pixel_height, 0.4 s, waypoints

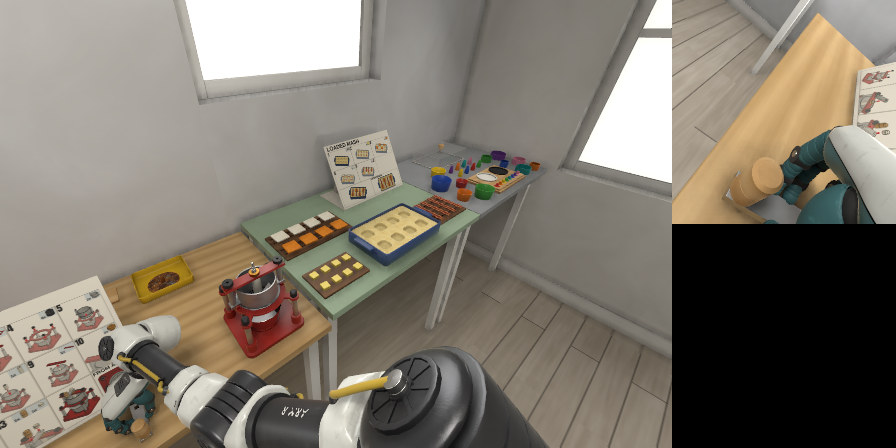R -443 732 296, 0 100 0, -76 0 -66, 19, tips 15 29 124, 24 62 126, 6 63 125, -10 40 62, -21 40 56. Base. Camera 747, 0 56 83, 100 0 0

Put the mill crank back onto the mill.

R127405078500500500485t502522493i498488496m500492497r500501496l500500497 B500500500
